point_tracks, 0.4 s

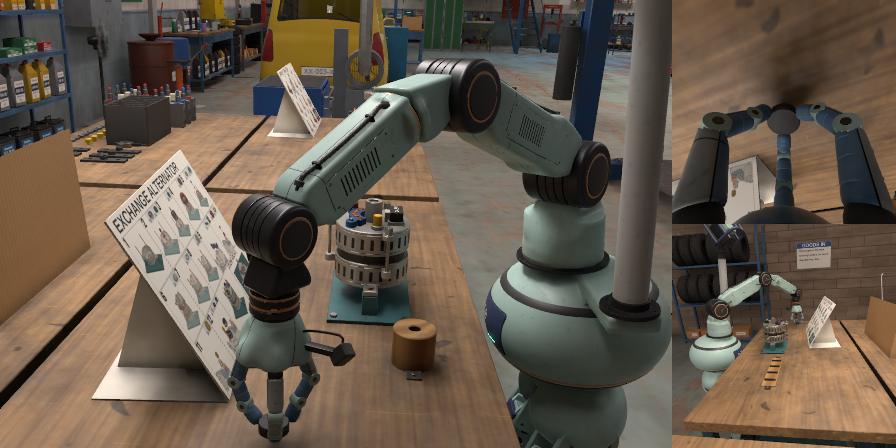R -78 245 812, -3 95 32, -80 17 -57, 34, tips 0 -25 146, 21 12 146, -22 13 146. Base. Camera 536, 3 -95 -32
0: (273.4, 332.6, 0.774)
1: (291.2, 410.7, 0.828)
2: (254.4, 425.3, 0.797)
3: (0.000, -0.025, 0.146)
4: (0.021, 0.012, 0.146)
5: (-0.022, 0.013, 0.146)
base: (0.000, 0.000, 0.000)

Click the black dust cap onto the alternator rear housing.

0: (299.7, 273.6, 0.838)
1: (309.5, 350.8, 0.889)
2: (286.5, 359.6, 0.865)
3: (0.000, -0.017, 0.143)
4: (0.012, 0.007, 0.142)
5: (-0.012, 0.007, 0.142)
